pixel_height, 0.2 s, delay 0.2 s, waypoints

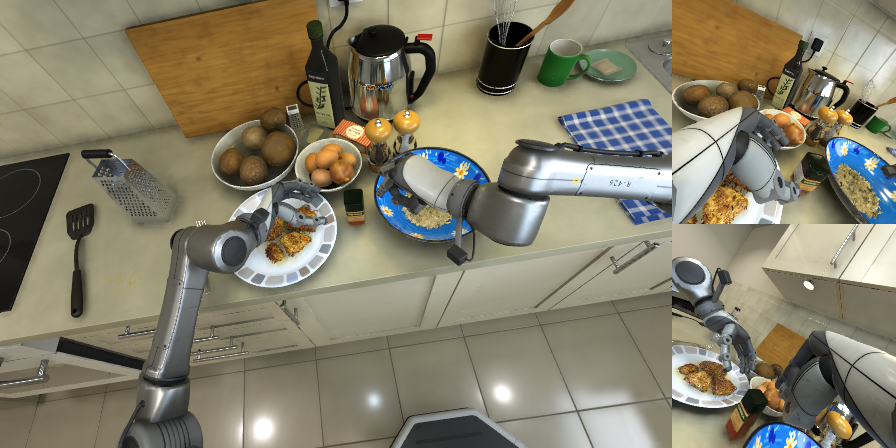R 20 537 381, -51 77 38, -58 -63 52, 0, tips 23 48 87, 19 52 135, 7 47 80, -11 43 72. L -118 594 401, 79 58 20, 28 -5 -96, 60, tips 12 -13 134, 25 -88 135, 6 -90 135, -11 -90 131. Camera 708, -11 86 51, 99 13 0

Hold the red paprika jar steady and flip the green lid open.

R373194163505495495501t500500500i500500500m500500500r500500500 L322200105500506500499t500500500i500501500m500501500r500501500
